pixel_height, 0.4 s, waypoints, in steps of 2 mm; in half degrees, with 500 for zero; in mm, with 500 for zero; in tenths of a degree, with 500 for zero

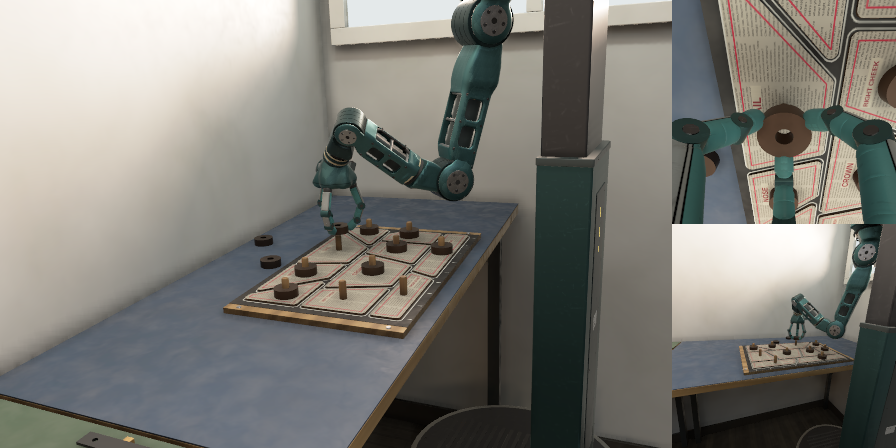R -21 390 1382, 0 100 0, 57 0 -82, 39, tips 0 -28 151, 24 14 152, -24 14 151. Base. Camera 1287, -2 27 96, 100 6 0

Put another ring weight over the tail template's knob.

R337233437500500500485t500526488i467482480m533485481 B500500500
